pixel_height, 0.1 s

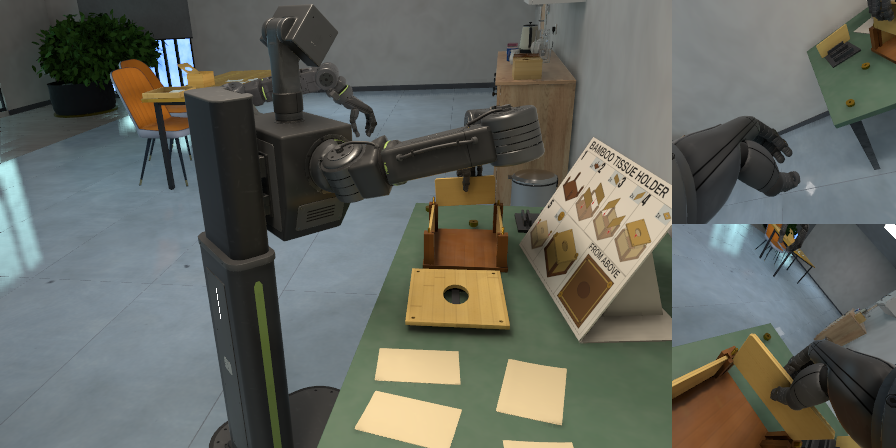R 296 456 1358, 3 100 1, -6 -1 100, 1, tips 13 32 105, 17 48 106, 3 45 104, -10 41 102, -24 42 92. L 60 387 1710, 0 100 -1, -99 0 -15, 20, tips 12 -23 104, 18 -55 106, 3 -56 106, -11 -56 102, -23 -58 92. Base. Camera 592, -2 37 93, 100 6 0

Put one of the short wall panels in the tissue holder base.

R464187130501500503499t500513495i500493498m500497499r500498499l500500500 L362132205t500500501i500500500m500500500l500500500 B500500500
